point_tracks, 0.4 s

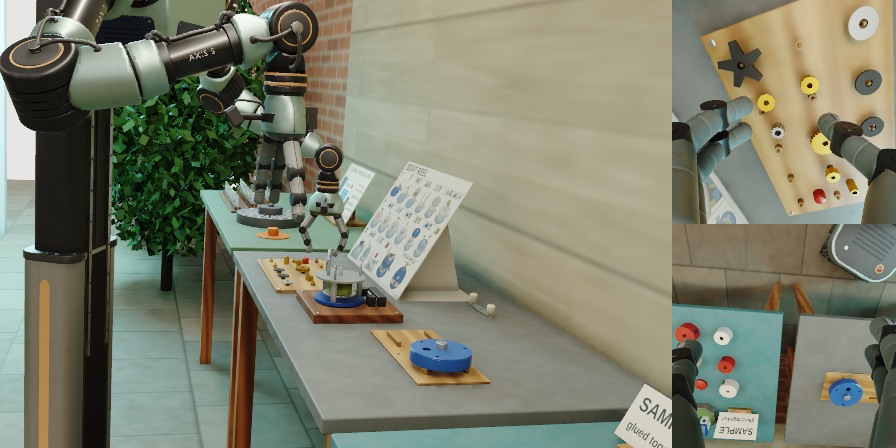R -76 -31 1114, -4 98 17, -36 -18 92, 126, tips 0 -75 146, 12 74 147, -12 74 147. L -32 63 2047, -7 98 17, -99 -9 10, 51, tips 0 36 146, 12 -32 146, -12 -33 147. Base. Camera 519, 7 -98 -18
0: (283.6, 113.9, 1.093)
1: (297.4, 209.0, 1.047)
2: (266.0, 193.1, 1.180)
3: (0.000, -0.075, 0.146)
4: (0.012, 0.074, 0.147)
5: (-0.012, 0.074, 0.147)
10: (325.7, 201.3, 2.026)
11: (308.7, 246.1, 2.050)
12: (336.1, 248.8, 2.043)
13: (0.000, 0.036, 0.146)
14: (0.012, -0.032, 0.146)
15: (-0.012, -0.033, 0.147)
base: (0.000, 0.000, 0.000)

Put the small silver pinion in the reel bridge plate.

0: (283.6, 113.9, 1.093)
1: (297.3, 209.1, 1.046)
2: (266.0, 193.1, 1.180)
10: (326.7, 204.7, 2.051)
11: (312.7, 249.5, 2.073)
12: (334.5, 251.1, 2.072)
13: (0.000, 0.028, 0.146)
14: (0.012, -0.024, 0.146)
15: (-0.012, -0.025, 0.147)
base: (0.000, 0.000, 0.001)
